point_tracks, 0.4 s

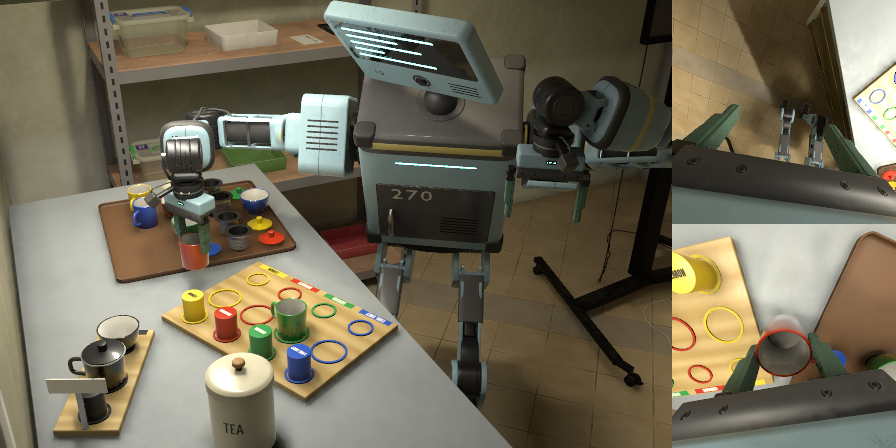R -313 42 1610, 0 88 47, -80 -28 53, 61. L 373 -22 1323, 0 89 46, -98 -8 16, 110. Base. Camera 1654, 0 -89 -46
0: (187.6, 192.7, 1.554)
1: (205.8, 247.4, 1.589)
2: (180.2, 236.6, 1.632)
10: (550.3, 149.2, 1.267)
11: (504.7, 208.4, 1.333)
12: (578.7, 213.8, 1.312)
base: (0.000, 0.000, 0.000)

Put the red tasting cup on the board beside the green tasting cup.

0: (216.1, 198.8, 1.482)
1: (236.3, 252.5, 1.529)
2: (205.5, 247.7, 1.548)
10: (550.4, 149.3, 1.267)
11: (504.9, 208.5, 1.332)
12: (578.8, 213.9, 1.312)
